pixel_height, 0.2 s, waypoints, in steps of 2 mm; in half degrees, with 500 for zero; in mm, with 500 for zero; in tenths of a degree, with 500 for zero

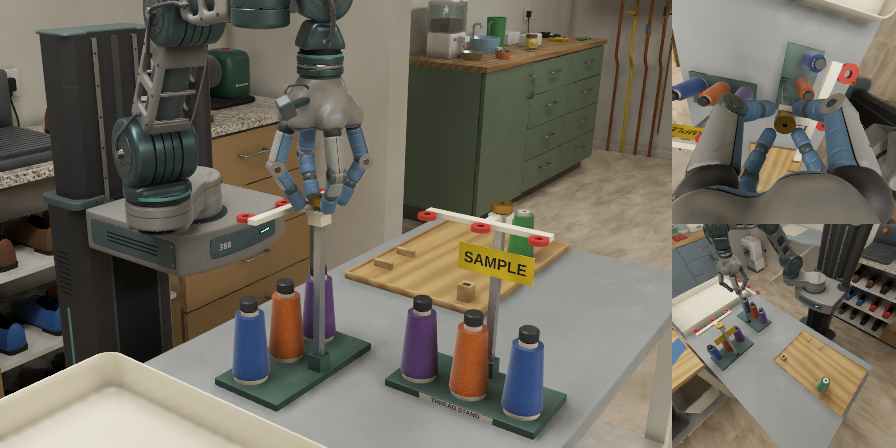R -18 314 1021, 0 100 0, -36 0 93, 38, tips 0 -28 158, 29 0 157, 0 29 157, -29 0 158. Base. Camera 1398, 0 33 94, 100 -1 0

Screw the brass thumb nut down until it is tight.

R319194542500500500490t500506500i495500500m500497500r506500500 B500500500
